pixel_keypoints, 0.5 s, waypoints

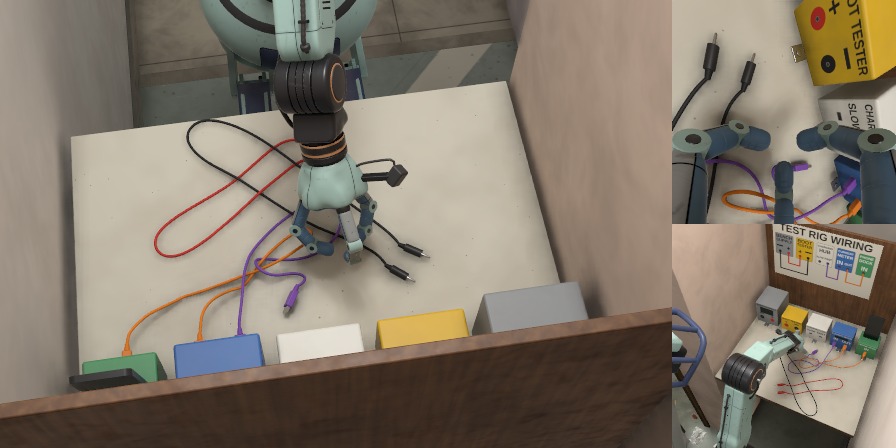R 13 40 1391, 18 86 48, -66 47 -59, 28, tips 0 -22 133, 19 10 132, -20 11 132. Base. Camera 1328, -1 -45 -90

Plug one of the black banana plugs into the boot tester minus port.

R505451505545522515537563511t500500500i499500500m500500500 B500500500
